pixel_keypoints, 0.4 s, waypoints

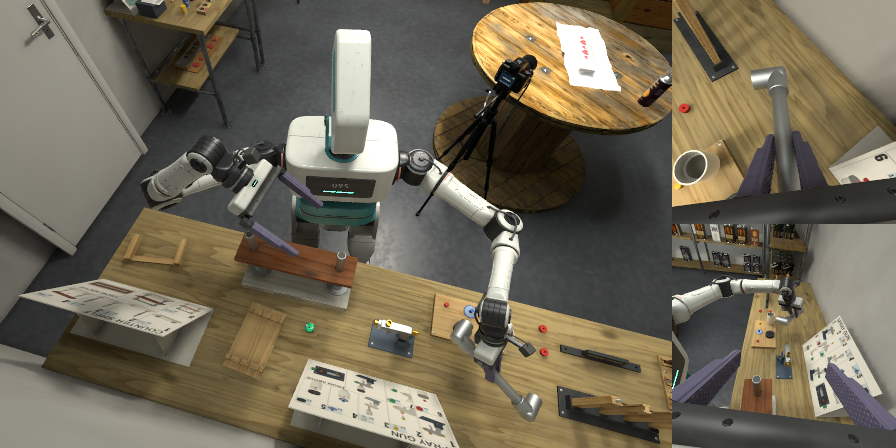R -72 6 787, 73 57 38, -37 80 -48, 128. L 444 420 964, 24 79 56, -66 56 -50, 26. Base. Camera 1194, 5 -50 -87

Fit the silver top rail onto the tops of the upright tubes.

R426455500481465500454541500 L656648431636692446640687433 B500500500
